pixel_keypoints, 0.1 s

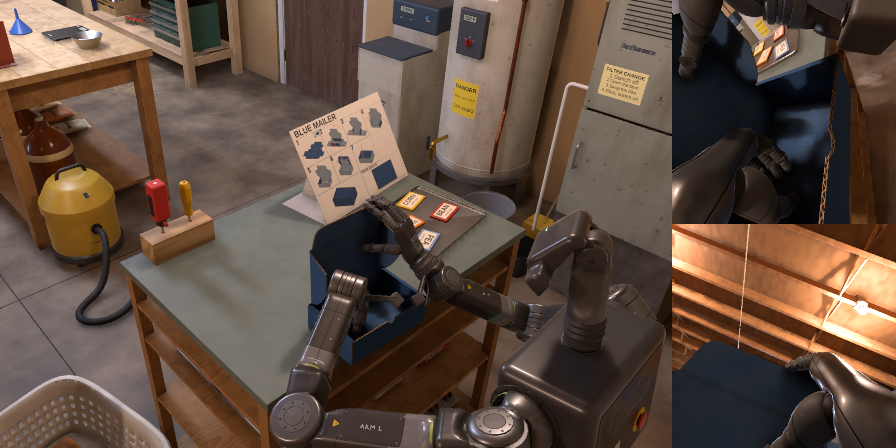R 73 7 1413, -89 -29 37, 3 -82 -57, 96, tips 15 -13 123, 21 110 123, 4 108 125, -12 110 121, -28 105 102. L 54 242 1435, -2 83 55, -19 54 -82, 25, tips 14 -27 125, 21 -68 126, 4 -66 125, -13 -67 122, -28 -69 109. Base. Camera 1874, 2 -83 -55

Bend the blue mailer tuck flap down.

R579532500531539500533482504t500501501i499482505m500494501r501490503l501499500 L524599505520670501523647505t501503500i500502499m500500500l500500500
